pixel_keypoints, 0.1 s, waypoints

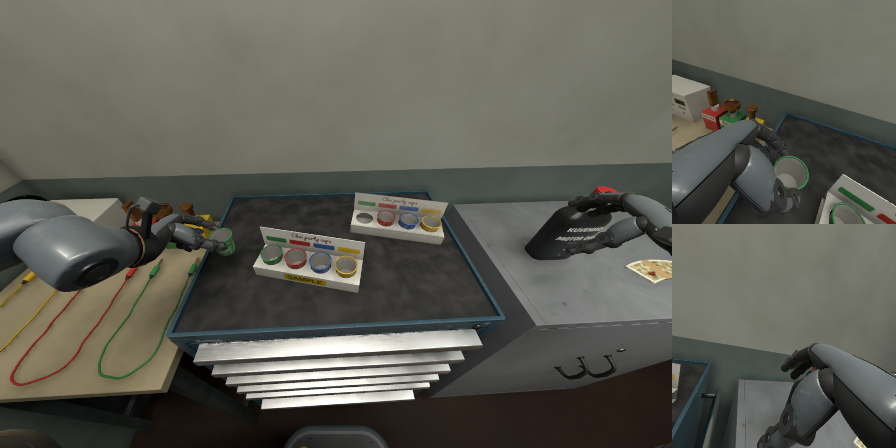R 481 5 444, -18 25 95, 45 -84 31, 88, tips 16 -6 123, 28 99 124, 6 99 125, -17 98 121. L -266 31 494, 59 28 76, 61 46 -65, 25, tips 17 -18 123, 26 -75 125, 6 -44 67, -13 -42 60. Camera 465, 0 -73 -69

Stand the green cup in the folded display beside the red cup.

R838472501737539499743467503t500500500i500500500m500500500r500500500 L320466450390500467386490450t501496500i499503499m500500500r500500501
